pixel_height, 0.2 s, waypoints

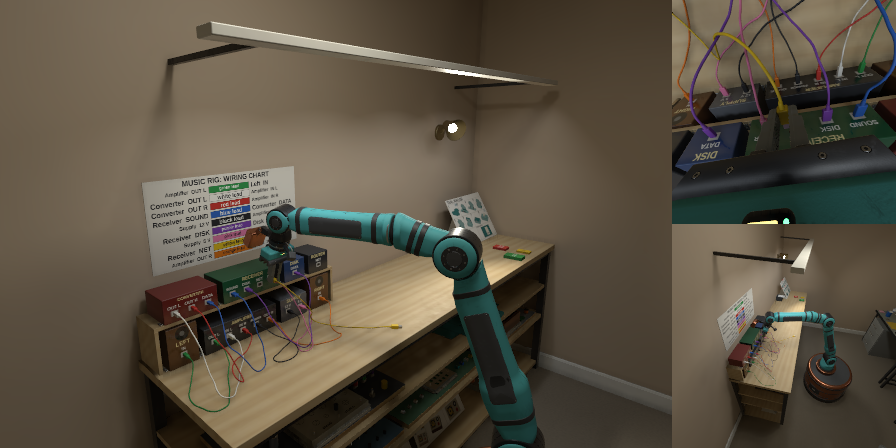R -221 517 1359, -21 96 18, -65 0 -76, 14. Camera 733, 0 24 97, 100 1 0

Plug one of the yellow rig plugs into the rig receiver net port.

R266282197500507501486
